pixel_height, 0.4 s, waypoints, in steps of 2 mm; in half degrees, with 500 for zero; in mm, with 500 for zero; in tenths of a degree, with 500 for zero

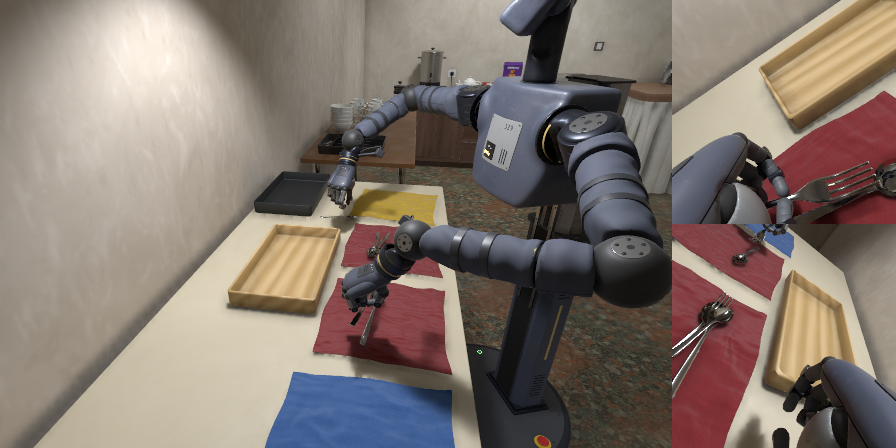R 28 526 1197, 1 100 1, -40 1 -91, 8, tips 17 30 107, 18 63 108, 7 43 74, -9 40 66, -21 39 60. L 57 537 684, 9 99 12, 98 -6 -21, 0, tips 18 -36 106, 19 -53 108, 7 -44 64, -10 -42 57, -22 -41 52. Base. Camera 1409, 0 44 90, 100 1 0

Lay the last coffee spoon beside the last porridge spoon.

R342202437498477501501t500500500i500500500r500500500l500500500 L365301432501498499501t500497498i500503498m500500500r500501500l500500500
